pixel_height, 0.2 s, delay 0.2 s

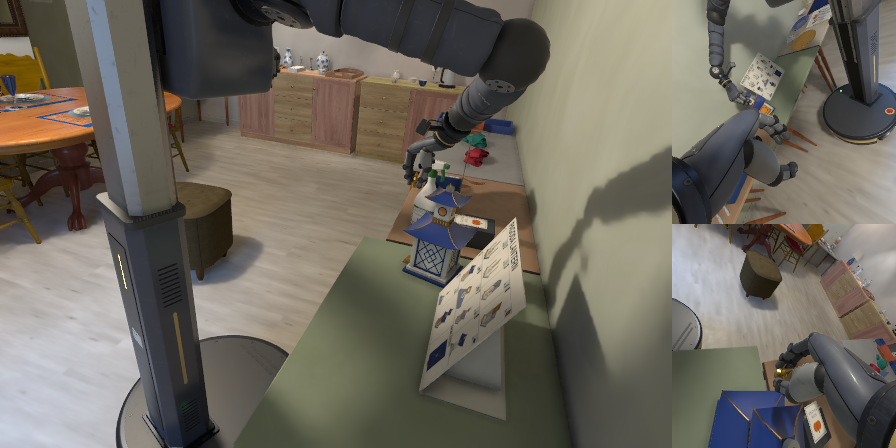R 230 368 957, 1 100 0, -50 0 87, 12, tips 15 34 124, 23 61 125, 6 61 125, -10 42 56, -22 42 51. L -214 205 1270, 2 100 1, -50 1 86, 36, tips 15 -21 124, 24 -72 125, 6 -72 125, -10 -40 66, -22 -39 59. Base. Camera 607, 3 47 88, 100 -6 0

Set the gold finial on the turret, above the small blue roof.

R429171274500439501488t501509497i499495498m500496498r500500500l500500500 L261084401t500500500i500500500m500500500r500500500l500500500
